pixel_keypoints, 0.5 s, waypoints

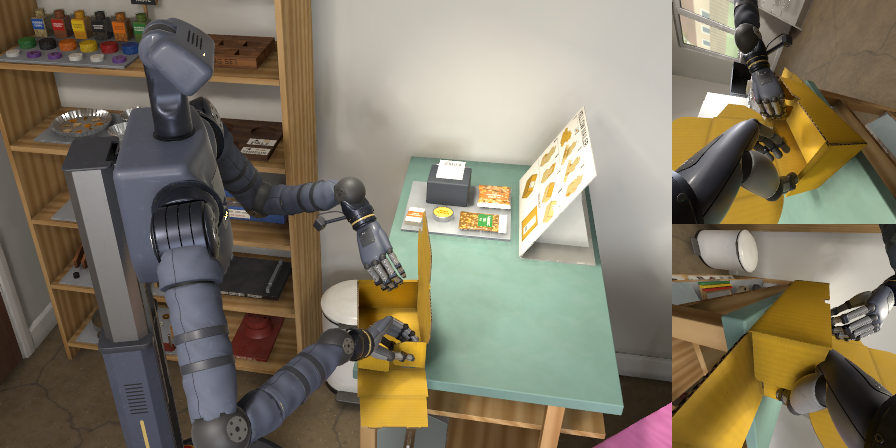R 153 281 1554, 84 46 30, 0 -55 84, 0, tips 11 39 124, 22 51 126, 4 51 123, -12 50 120, -28 50 110. L 123 128 1674, 55 71 43, 4 -54 84, 30, tips 15 -25 124, 21 -69 125, 4 -69 125, -12 -70 121, -28 -72 109. Base. Camera 1951, -2 -84 -54

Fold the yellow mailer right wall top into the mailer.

R524669504571708502569696506t509537479i497476488m502493497r500498499l502498499 L545528477553582485554602484t500500500i500500500m500500500r500500500l500500500 B500500500
